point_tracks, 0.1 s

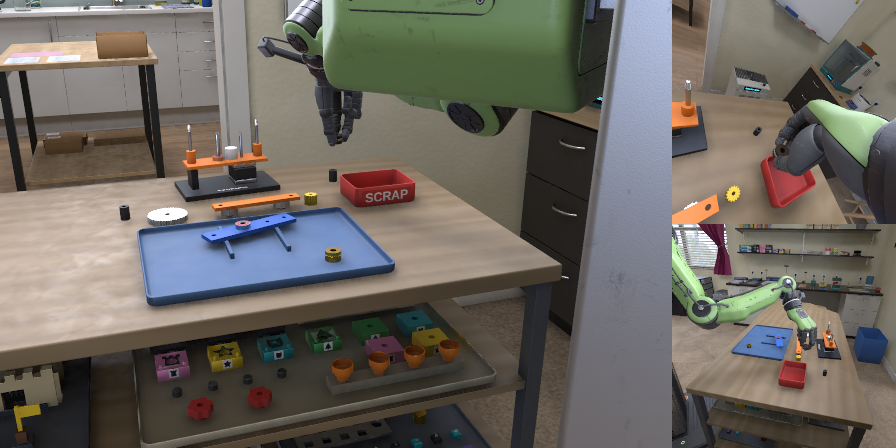R 0 -151 1174, 3 92 40, 41 -37 83, 14, tips 15 31 124, 24 61 126, 6 59 125, -10 42 56. Base. Camera 1245, -1 -93 -36
0: (333.4, 62.3, 1.126)
1: (331.2, 136.5, 1.160)
2: (339.3, 131.1, 1.188)
3: (0.015, 0.031, 0.124)
4: (0.024, 0.061, 0.126)
5: (0.006, 0.059, 0.125)
6: (-0.010, 0.042, 0.056)
base: (0.000, 0.000, 0.000)

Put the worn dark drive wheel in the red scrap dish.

0: (351.2, 70.4, 1.126)
1: (350.1, 143.0, 1.166)
2: (356.3, 139.8, 1.181)
3: (0.016, 0.042, 0.121)
4: (0.023, 0.054, 0.124)
5: (0.006, 0.055, 0.123)
